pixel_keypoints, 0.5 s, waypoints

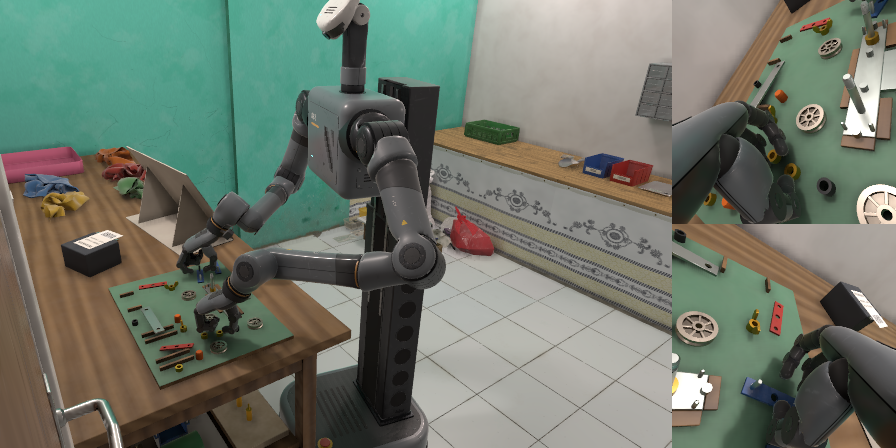R -397 139 1419, -3 91 40, -99 1 -10, 13, tips 17 26 108, 26 67 109, 6 44 75, -13 41 66. L -281 256 1163, -3 92 40, 99 9 -14, 11, tips 17 -28 108, 26 -66 109, 6 -44 75, -13 -40 67. Base. Camera 1511, 3 -92 -40

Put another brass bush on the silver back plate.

R360521504368577504359577504t500501500i500498500m500500500r500500500 L378602504387667505377665504t500499500i500502500m500500500r500500499
